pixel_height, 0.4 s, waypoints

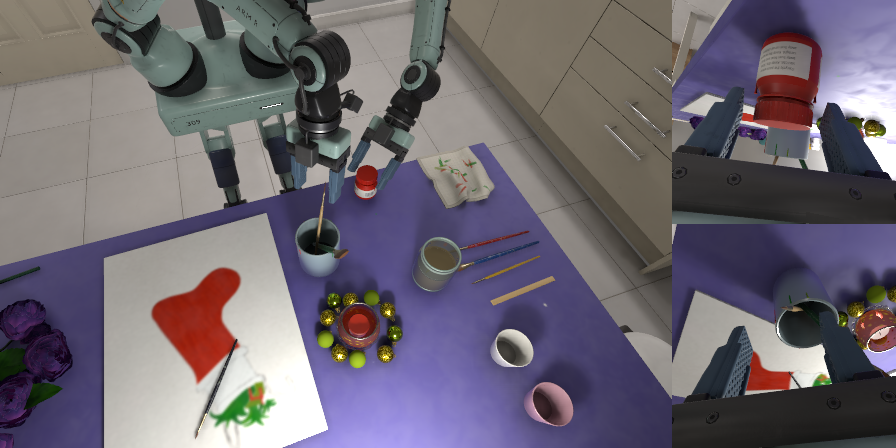R -36 515 392, -6 98 -20, 88 -4 -48, 62. L 68 628 510, -47 68 -56, 76 0 -64, 70. Camera 690, 0 85 52, 100 0 0

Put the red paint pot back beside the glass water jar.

R272251156475477511500 L367171073503500498500
